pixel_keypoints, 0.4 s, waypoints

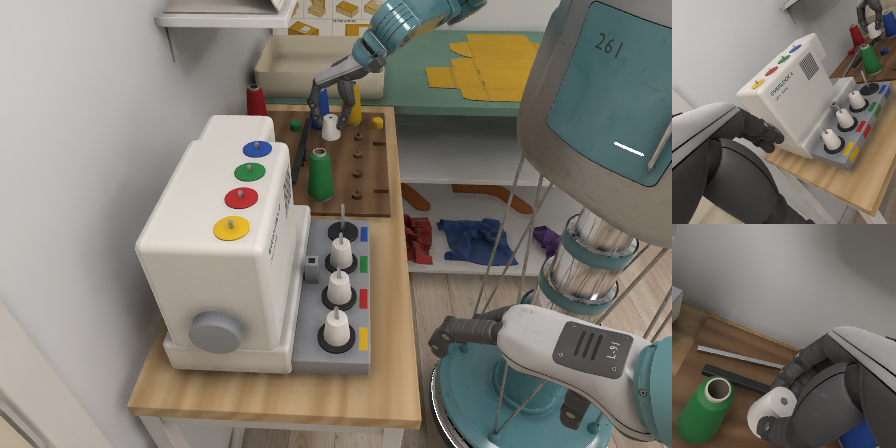R -12 -207 933, -7 84 54, -92 -26 29, 25, tips 15 26 124, 21 65 125, 4 67 125. L 150 133 405, -7 55 83, 82 50 -26, 96, tips 15 12 123, 21 -106 124, 4 -106 125. Base. Camera 624, 0 -75 -66

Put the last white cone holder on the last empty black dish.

R503303354511404371495404356t502519495i499487496m500495498 L738651499 B500500500
